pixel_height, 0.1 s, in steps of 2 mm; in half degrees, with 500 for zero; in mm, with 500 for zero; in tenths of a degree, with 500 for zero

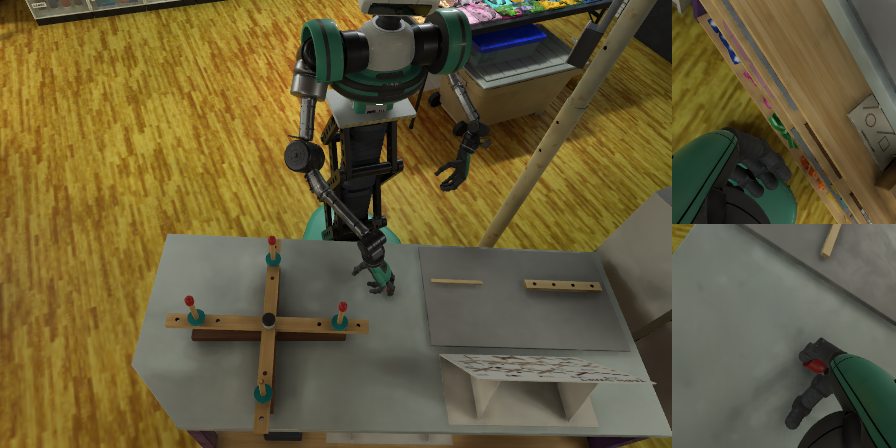R 189 1201 676, -42 91 8, 89 42 -17, 76, tips 15 6 124, 21 130 107, 4 65 125, -13 131 105, -28 67 109. L 479 1162 1071, -84 42 -33, -52 -77 36, 52, tips 15 -13 124, 21 -80 125, 4 -81 125, -12 -80 121, -27 -83 110. Base. Camera 2077, 6 80 59, 100 -8 0

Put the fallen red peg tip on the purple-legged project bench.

R365277438500500500502t500500500i504504497m500500500r496504497l500500500 L441180457t500501500i500500500m500499500r500500500l500501500 B500500500
